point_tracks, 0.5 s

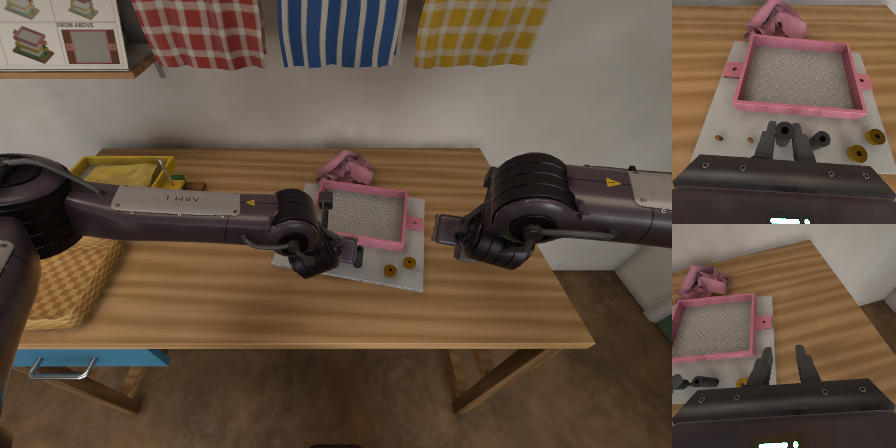R 234 13 574, 17 -2 99, 97 16 -16, 32. L -1 40 666, 15 -2 99, 98 16 -15, 21. Base. Head 0 47. Camera 593, 0 -68 -73
0: (473.6, 233.3, 0.456)
1: (441.6, 227.7, 0.578)
2: (469.2, 232.2, 0.570)
10: (324.4, 246.1, 0.547)
11: (343.3, 242.3, 0.663)
12: (325.5, 239.3, 0.669)
base: (0.000, 0.000, 0.000)
head: (-0.001, 0.820)

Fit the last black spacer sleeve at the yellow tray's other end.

0: (471.5, 233.6, 0.457)
1: (439.9, 228.0, 0.579)
2: (467.4, 232.4, 0.571)
10: (322.3, 243.1, 0.541)
11: (337.2, 238.9, 0.658)
12: (328.5, 237.4, 0.661)
